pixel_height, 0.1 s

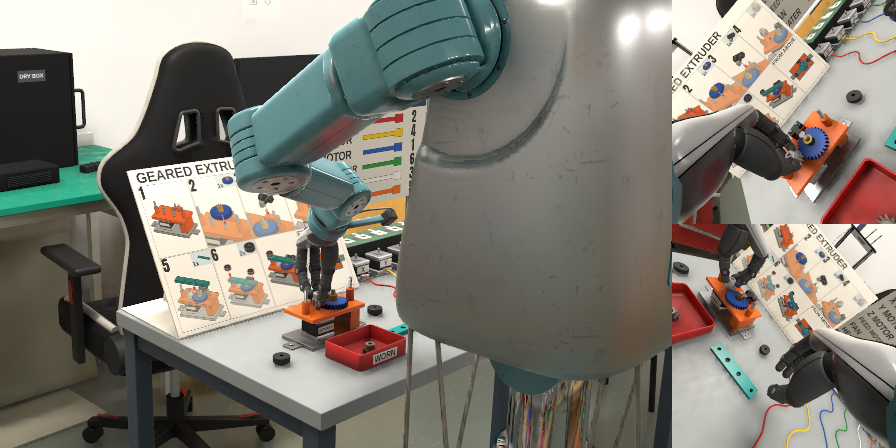R 183 479 1510, 0 100 0, -86 0 51, 22, tips 15 28 124, 21 65 126, 4 65 126. L -22 495 1413, 0 100 0, 49 0 -87, 9, tips 16 -31 125, 22 -55 126, 4 -53 125. Base. Camera 581, 1 26 97, 100 -2 0

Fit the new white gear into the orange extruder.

Rt500500500i500500500m500500500 L316295077500500500491t502490498i499508497m500502499 B500500500
